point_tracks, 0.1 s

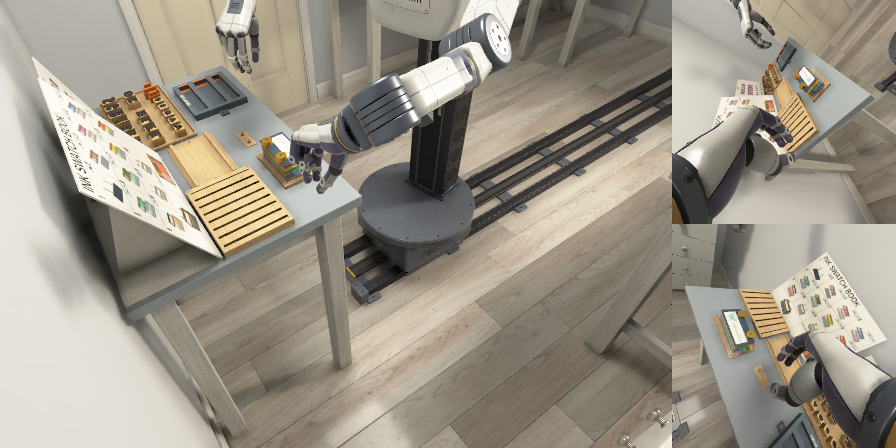R -199 -374 1029, 6 69 72, -33 70 -64, 35, tips 15 21 124, 24 72 125, 6 72 125, -10 40 66, -21 39 60. L -32 -73 749, -25 72 64, 54 66 -53, 13, tips 15 -33 125, 24 -60 125, 7 -61 126, -10 -40 66, -21 -39 60. Base. Camera 1467, -6 -69 -72
0: (237.3, 7.3, 0.942)
1: (254.2, 55.8, 1.047)
2: (243.4, 66.9, 1.011)
3: (0.015, 0.021, 0.124)
4: (0.024, 0.072, 0.125)
5: (0.006, 0.072, 0.125)
6: (-0.010, 0.040, 0.066)
7: (-0.021, 0.039, 0.060)
10: (334.0, 116.8, 0.672)
11: (321.3, 185.4, 0.740)
12: (311.1, 173.5, 0.758)
13: (0.015, -0.033, 0.125)
14: (0.024, -0.060, 0.125)
15: (0.007, -0.061, 0.126)
16: (-0.010, -0.040, 0.066)
17: (-0.021, -0.039, 0.060)
base: (0.000, 0.000, 0.000)

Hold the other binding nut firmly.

0: (237.2, 8.2, 0.944)
1: (254.0, 56.5, 1.048)
2: (243.2, 67.6, 1.013)
10: (334.1, 117.0, 0.672)
11: (321.5, 185.6, 0.740)
12: (311.1, 173.5, 0.758)
13: (0.015, -0.032, 0.125)
